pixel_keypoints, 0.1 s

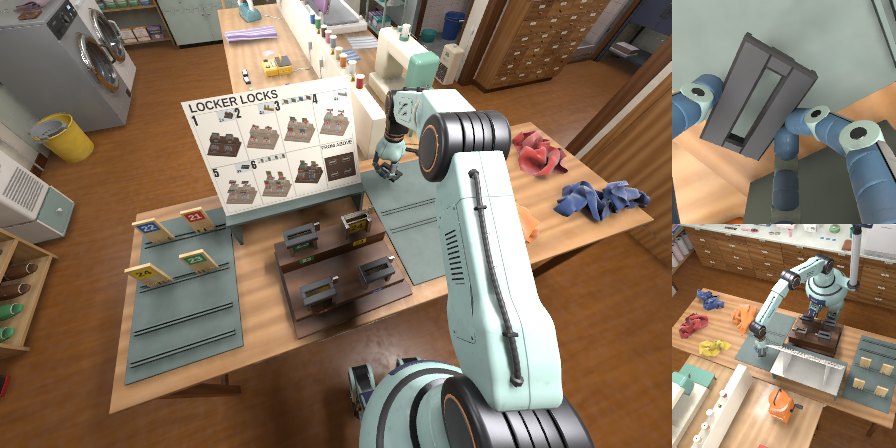R 173 -177 874, 0 55 83, -72 58 -39, 32, tips 0 -54 149, 7 6 146, -7 6 146. Base. Camera 715, 0 -56 -83

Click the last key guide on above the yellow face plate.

R551376439550420440540425452t500514499i497493497m503492497
